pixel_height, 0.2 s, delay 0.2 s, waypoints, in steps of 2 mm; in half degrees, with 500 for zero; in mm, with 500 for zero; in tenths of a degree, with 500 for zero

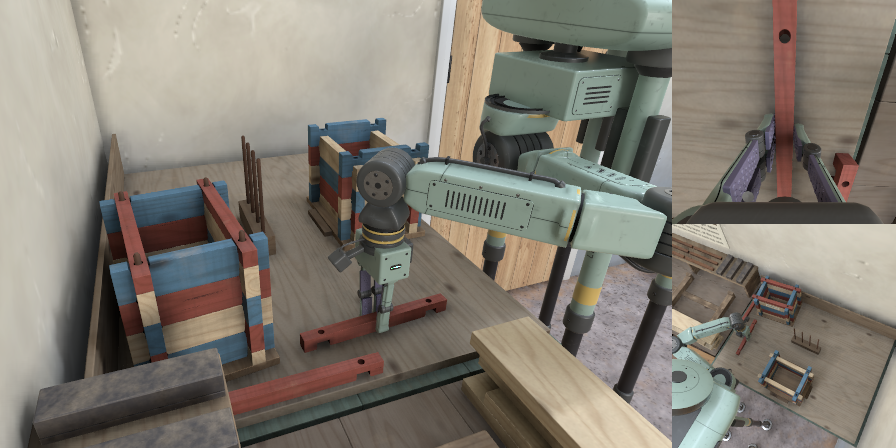R 74 499 618, 0 100 0, 41 0 -91, 22. Base. Camera 1340, 1 47 88, 100 -1 0

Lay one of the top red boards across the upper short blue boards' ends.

R376314421500500500488 B500500500
